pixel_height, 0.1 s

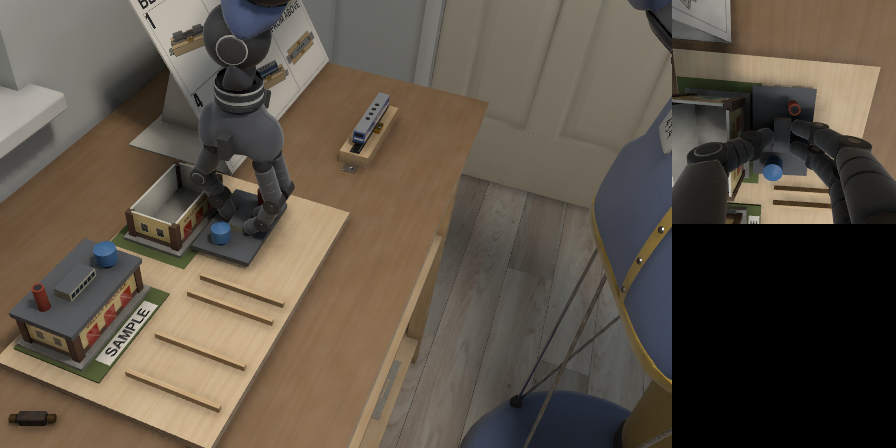R -91 617 704, 0 100 0, 94 0 -35, 21, tips 0 -25 176, 15 18 178, -15 19 178. Camera 667, 4 67 74, 100 -6 0

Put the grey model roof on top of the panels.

R243211049500500500482t500511497i500493498m500492498
